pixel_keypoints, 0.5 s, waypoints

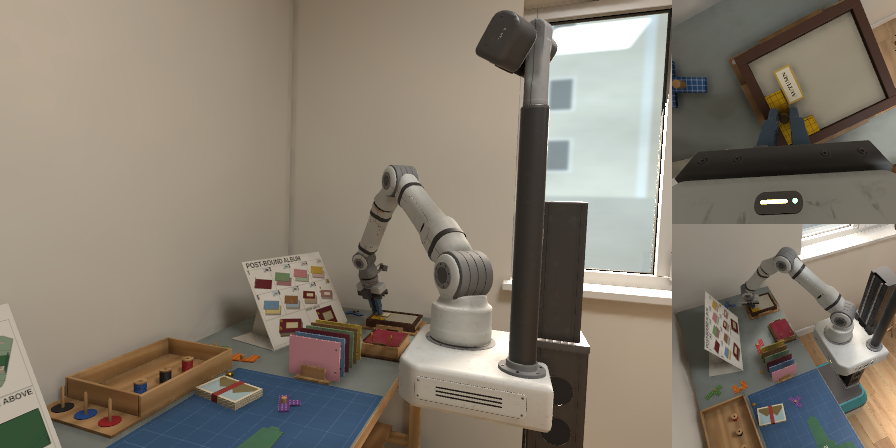R 158 334 1659, 25 92 30, 73 3 -68, 14. Camera 1277, 3 -100 -6

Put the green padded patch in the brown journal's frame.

R533582499535622502545624497
